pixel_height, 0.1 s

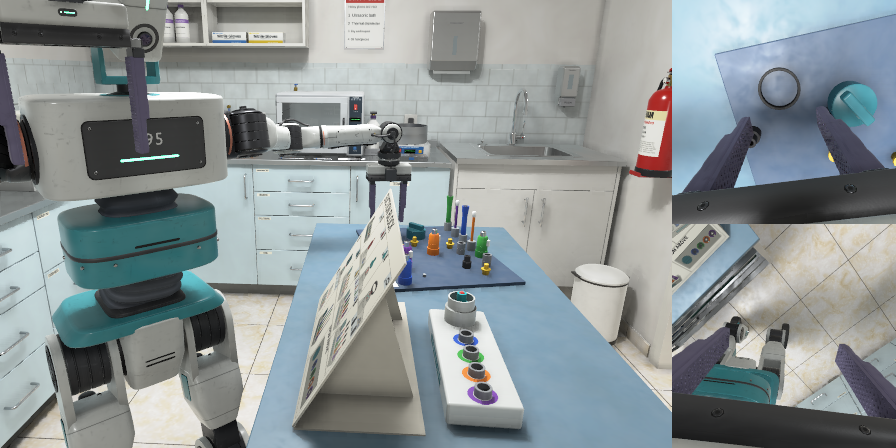R -310 90 593, 0 100 0, -78 0 -62, 128. L 158 420 1414, 0 100 -1, 100 0 9, 77. Base. Camera 495, 0 30 95, 100 -1 0

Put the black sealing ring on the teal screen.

R082147405 L384218063501498500500
